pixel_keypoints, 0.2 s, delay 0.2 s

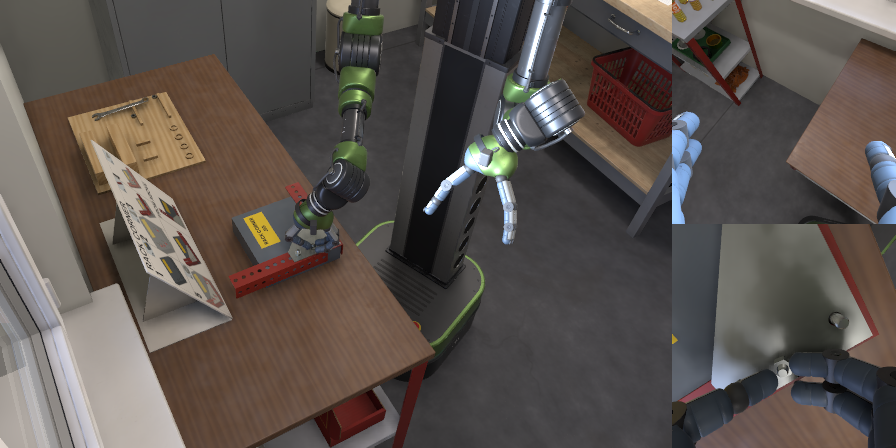R -55 58 1511, -3 67 74, 100 0 4, 8, tips 0 -13 129, 12 12 130, -12 12 130. L 235 -6 1119, -30 94 17, -85 -34 40, 126, tips 0 75 145, 12 -74 147, -12 -74 147. Base. Camera 1229, 4 -67 -74

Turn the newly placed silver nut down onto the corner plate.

R477484500471535500480535500t500503500i500499500m500494500 L655397500 B500500500
